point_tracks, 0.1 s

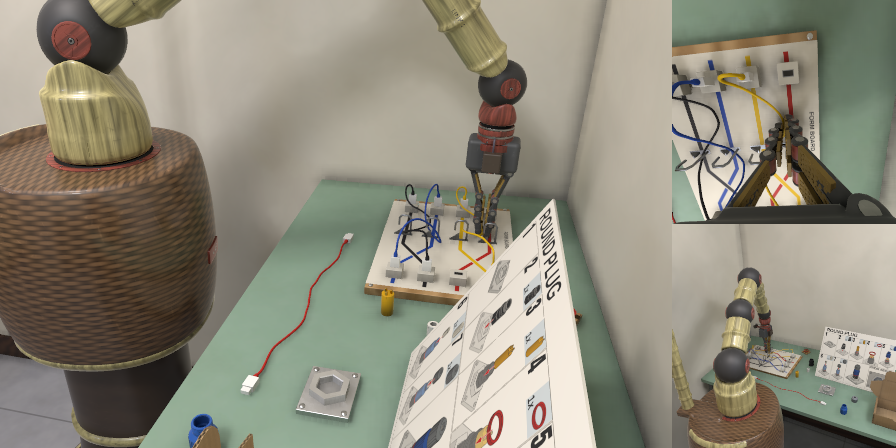R 289 3 1103, 0 89 45, 96 13 -25, 2. Camera 531, 0 -89 -45
0: (490.0, 167.2, 1.050)
1: (476.7, 223.8, 1.106)
2: (487.9, 225.2, 1.101)

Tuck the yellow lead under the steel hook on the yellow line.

0: (492.8, 167.7, 1.048)
1: (479.7, 224.4, 1.104)
2: (490.1, 225.8, 1.099)
